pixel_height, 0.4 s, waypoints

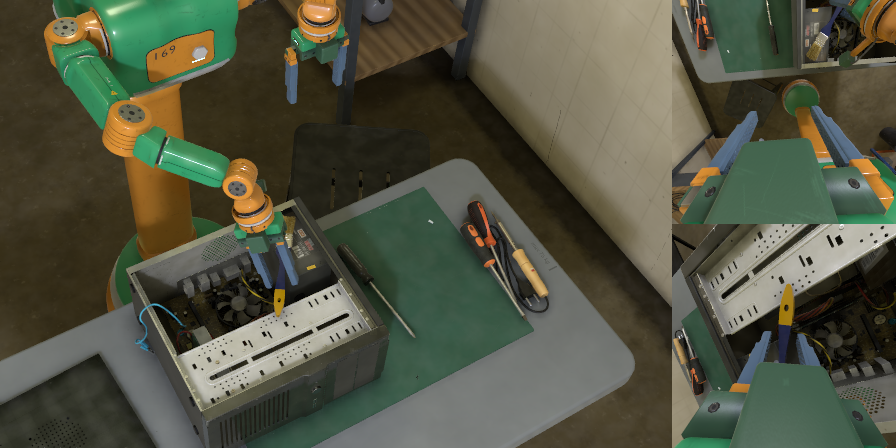R -12 1530 961, 31 91 -28, -94 34 4, 37. L 36 1286 1204, 0 100 0, -86 0 -51, 80. Camera 1690, 5 81 58, 100 -6 0

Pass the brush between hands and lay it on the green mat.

R280278160500500500500 L314086405500500500500
